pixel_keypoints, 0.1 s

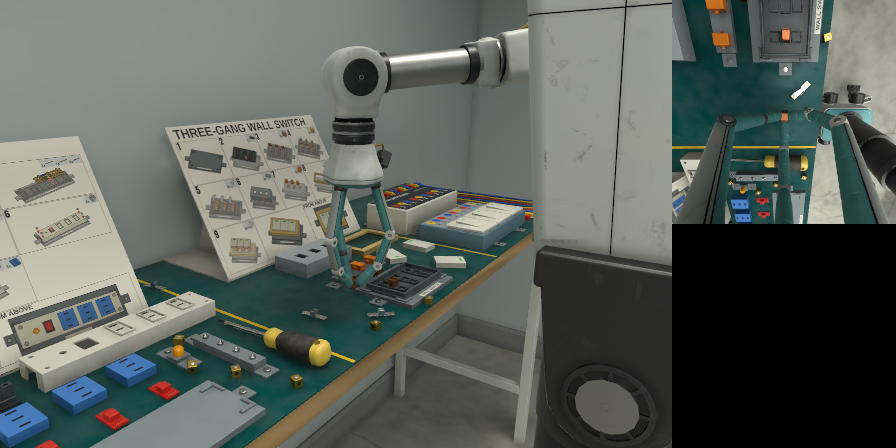R 23 81 794, 0 96 27, 40 25 -88, 7, tips 0 -10 199, 10 6 200, -7 4 199. Base. Camera 359, 1 -96 -27

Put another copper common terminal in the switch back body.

R544449578541555571546561580t500507498i490492496m509495496 B500500500
